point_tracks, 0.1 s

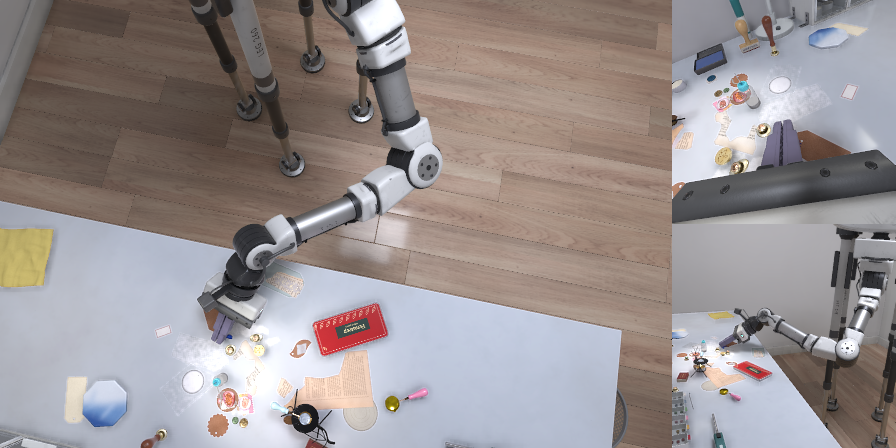R -232 222 852, -40 81 42, -87 -48 10, 1. Camera 893, -1 -18 -98
0: (236.8, 289.4, 0.801)
1: (223.1, 337.1, 0.851)
2: (214.0, 331.7, 0.853)

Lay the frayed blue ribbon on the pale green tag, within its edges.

0: (239.6, 283.0, 0.778)
1: (226.8, 332.6, 0.829)
2: (216.3, 326.5, 0.831)
